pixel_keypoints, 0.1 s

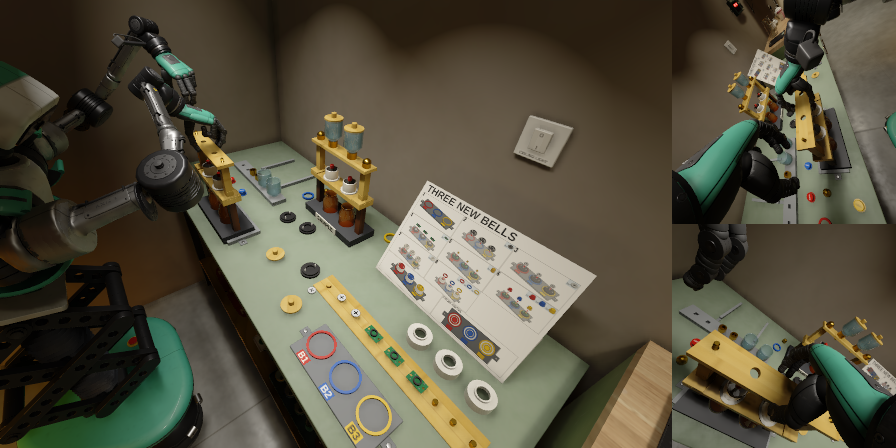R -388 -241 919, 0 76 65, 81 -38 45, 47, tips 15 15 124, 24 76 126, 6 77 125, -10 42 56, -22 41 51. L -497 -395 978, -3 78 63, -87 -33 38, 43, tips 15 -18 125, 24 -76 125, 7 -76 126, -10 -40 66, -22 -39 59. Base. Camera 1443, 4 -78 -62

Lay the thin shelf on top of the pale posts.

R359312488358378486383369491t500498500i500502500m500502500r500500500l501499500 L335255500339314502354319498t500500500i500500500m500500500r500500500l500500500 B500500500
